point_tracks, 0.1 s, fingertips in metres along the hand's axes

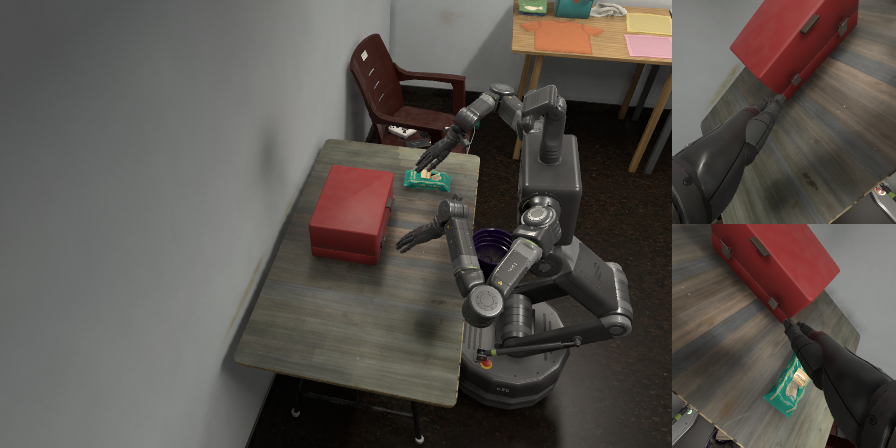R 416 -211 2107, 26 69 67, -96 17 21, 28, tips 55 104 74, 26 143 97, 4 150 106, -18 145 98, -40 123 85. L 310 88 1811, 23 75 62, 87 12 -48, 30, tips 56 -104 75, 27 -144 97, 5 -153 102, -18 -145 97, -39 -121 88. Base. Camera 2257, -4 -71 -71
0: (438.9, 143.6, 2.026)
1: (449.5, 167.0, 2.102)
2: (436.9, 169.4, 2.112)
3 thumb: (0.055, 0.104, 0.074)
4 index: (0.026, 0.143, 0.097)
5 middle: (0.004, 0.150, 0.106)
6 ring: (-0.018, 0.145, 0.098)
7 little: (-0.040, 0.123, 0.085)
10: (424.0, 222.3, 1.737)
11: (436.1, 250.8, 1.799)
12: (421.7, 248.6, 1.823)
13 thumb: (0.056, -0.104, 0.075)
14 index: (0.027, -0.144, 0.097)
15 middle: (0.005, -0.153, 0.102)
16 ring: (-0.018, -0.145, 0.097)
17 little: (-0.039, -0.121, 0.088)
base: (0.000, 0.000, 0.000)

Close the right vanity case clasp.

0: (439.2, 141.2, 2.024)
1: (450.1, 164.5, 2.099)
2: (437.6, 167.0, 2.110)
4 index: (0.027, 0.143, 0.097)
5 middle: (0.004, 0.153, 0.102)
6 ring: (-0.018, 0.144, 0.097)
10: (424.0, 221.6, 1.728)
11: (436.5, 250.2, 1.789)
12: (422.0, 248.1, 1.813)
13 thumb: (0.055, -0.104, 0.075)
14 index: (0.027, -0.144, 0.096)
17 little: (-0.040, -0.123, 0.085)
